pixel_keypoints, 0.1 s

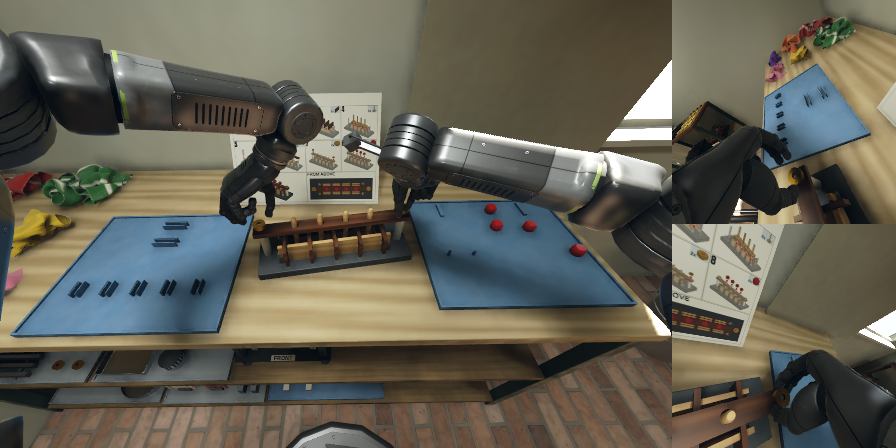R 148 -39 556, 1 70 71, 55 -60 58, 19, tips 13 27 124, 24 61 126, 6 63 126, -10 43 57, -22 41 52. L -164 -20 506, 2 70 72, 97 -20 17, 36, tips 15 -21 124, 24 -72 126, 7 -73 125, -10 -40 66, -21 -39 60. Base. Head 6 37. Camera 498, -1 -70 -72

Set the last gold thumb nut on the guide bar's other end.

R575403502560480507567468497t500499500i500501500m500501500r500500500l500500501 L401407500434480501403488499t500500500r500500500l500500499 B500500500
